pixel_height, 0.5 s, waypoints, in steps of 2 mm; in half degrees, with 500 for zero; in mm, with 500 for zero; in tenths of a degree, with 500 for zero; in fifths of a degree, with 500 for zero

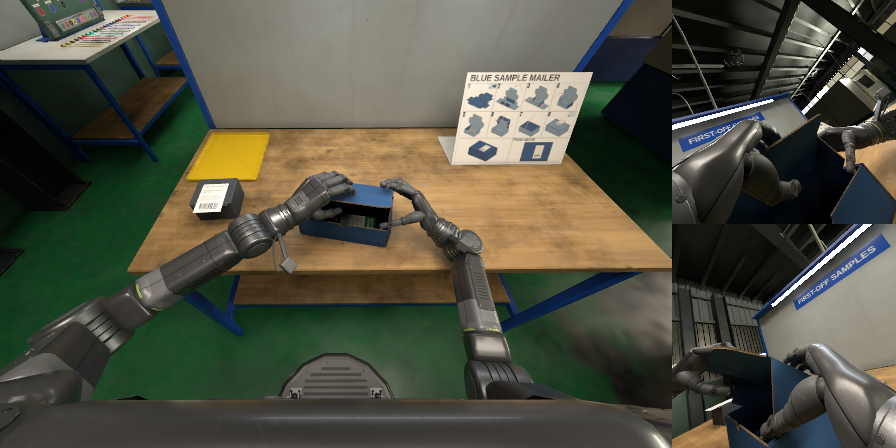R 127 456 414, -98 14 13, 1 -66 76, 93, tips 15 -8 124, 21 101 125, 4 101 125, -13 101 122, -28 101 104. L 18 407 383, 68 53 50, -47 84 -26, 47, tips 15 -16 125, 21 -78 125, 4 -78 125, -12 -79 122, -28 -80 109. Base. Head 0 52. Camera 1426, 0 79 61, 100 0 0

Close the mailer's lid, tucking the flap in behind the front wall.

R385203488511499493476t500513500i500486500m500486500r500488500l501490504 L338203526500508499499t500500499i500500500m500500500r500501500l500500500 B500500500
